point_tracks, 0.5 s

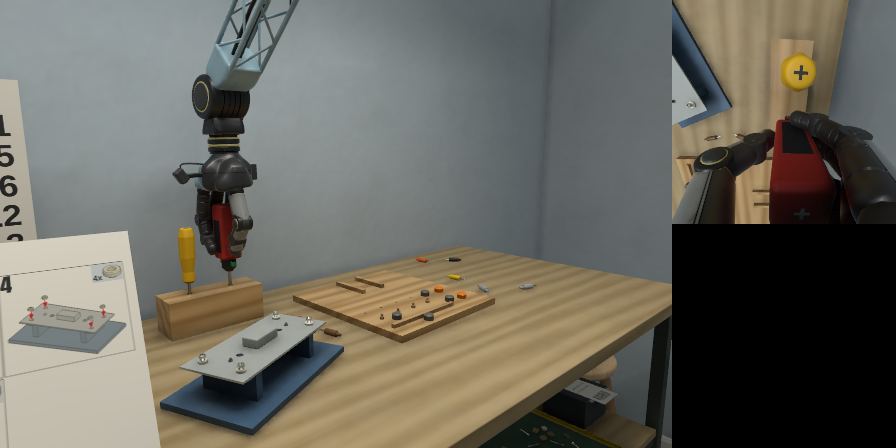R -208 37 952, 2 99 17, -63 -12 77, 36, tips 0 -21 174, 30 16 175, 0 38 178, -30 15 176. Camera 349, -2 -99 -17
0: (225.1, 180.9, 0.932)
1: (235.6, 244.2, 0.931)
2: (222.4, 240.0, 0.974)
3: (0.000, -0.021, 0.174)
4: (0.030, 0.016, 0.175)
5: (0.000, 0.038, 0.178)
6: (-0.030, 0.015, 0.176)

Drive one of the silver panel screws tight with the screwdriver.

0: (227.2, 133.0, 0.901)
1: (236.0, 198.1, 0.905)
2: (226.1, 196.5, 0.936)
3: (0.000, 0.001, 0.165)
4: (0.030, 0.011, 0.175)
5: (0.000, 0.012, 0.172)
6: (-0.030, 0.011, 0.175)
